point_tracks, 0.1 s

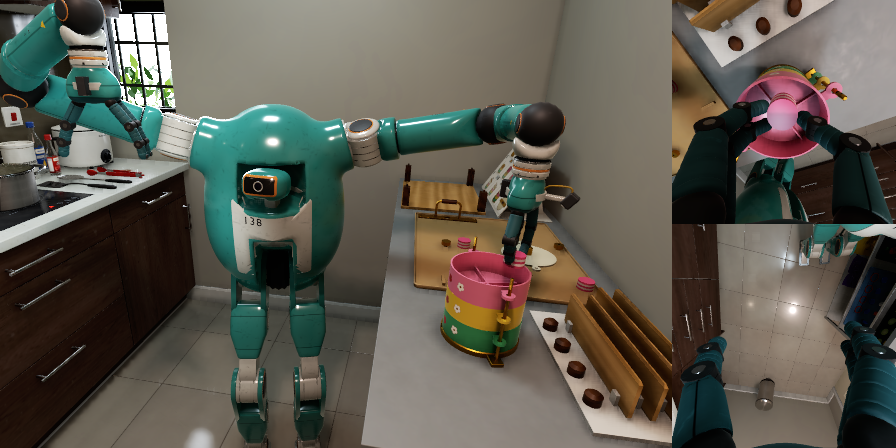R -440 -141 784, -3 93 36, 100 0 9, 126, tips 0 -75 146, 12 74 147, -12 74 147. L 331 53 769, -3 93 37, -61 27 -74, 27, tips 0 22 145, 12 -24 146, -12 -20 146. Base. Camera 519, 3 -93 -36
0: (92.0, 82.1, 0.740)
1: (63.2, 148.1, 0.777)
2: (143.4, 149.2, 0.790)
3: (0.000, -0.075, 0.146)
4: (0.012, 0.074, 0.147)
5: (-0.012, 0.074, 0.147)
10: (525.2, 189.5, 0.725)
11: (508.8, 255.3, 0.752)
12: (516.0, 247.2, 0.787)
13: (0.000, 0.022, 0.145)
14: (0.012, -0.024, 0.146)
15: (-0.012, -0.020, 0.146)
base: (0.000, 0.000, 0.000)

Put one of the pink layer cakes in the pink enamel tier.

0: (92.2, 82.0, 0.740)
1: (63.3, 148.0, 0.778)
2: (143.5, 149.1, 0.790)
10: (524.1, 190.7, 0.725)
11: (508.8, 255.3, 0.756)
12: (513.5, 249.8, 0.780)
13: (0.000, 0.017, 0.143)
14: (0.012, -0.020, 0.145)
15: (-0.012, -0.018, 0.145)
